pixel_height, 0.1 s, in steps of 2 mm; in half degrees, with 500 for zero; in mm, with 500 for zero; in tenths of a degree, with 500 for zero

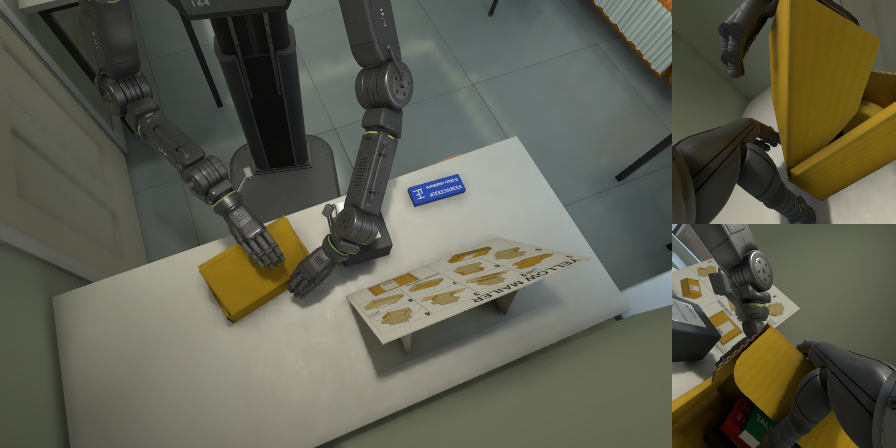R -148 852 299, 32 88 -36, 56 -48 -67, 81, tips 13 -25 95, 17 105 93, 3 107 93, -10 103 94, -24 100 76. L -65 928 260, -16 99 -4, 77 15 62, 81, tips 13 10 103, 17 -82 106, 3 -90 105, -11 -90 102, -24 -88 86. Base. Camera 1740, 0 92 39, 100 0 0

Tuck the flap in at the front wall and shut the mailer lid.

R266246441504500504500t500503502i500498502m500498502r500498501l500500500 L307273406500500500500t500501500i500499499m500500501l500500500 B500500500
